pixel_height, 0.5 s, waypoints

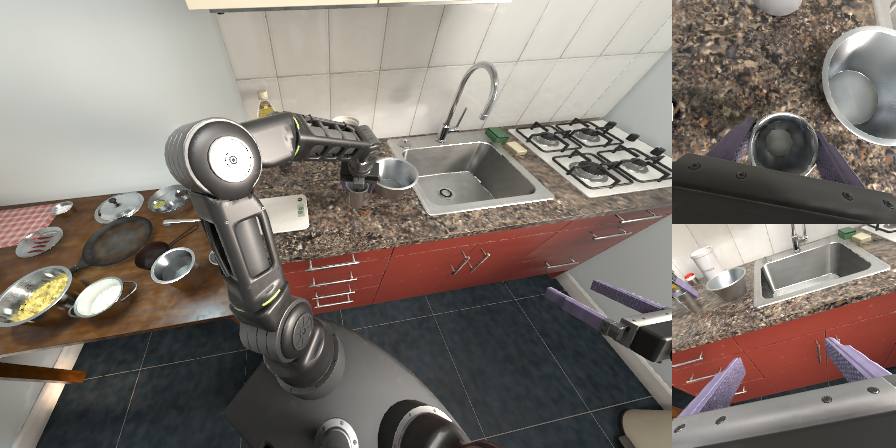R 516 468 182, -17 55 82, 98 6 17, 110. L 75 538 578, 4 91 41, 99 0 -11, 75. Camera 632, 0 79 61, 100 0 0

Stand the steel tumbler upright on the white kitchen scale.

R576290165500500500500 L330183123500481500490
